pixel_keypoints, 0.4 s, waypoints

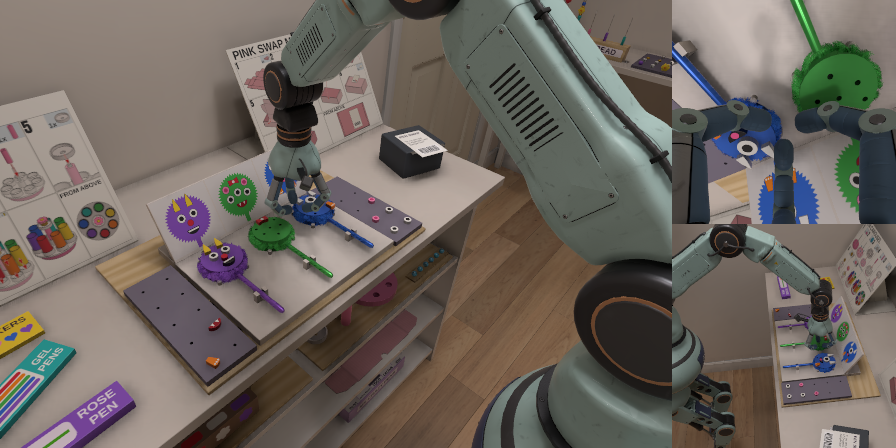R -79 -30 886, -4 78 62, -97 -17 15, 24, tips 0 -21 133, 16 10 132, -17 10 132. Base. Camera 606, 4 -78 -62

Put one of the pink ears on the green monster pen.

R537392547544472543519467541t500498499i502501500m498501500 B500500500
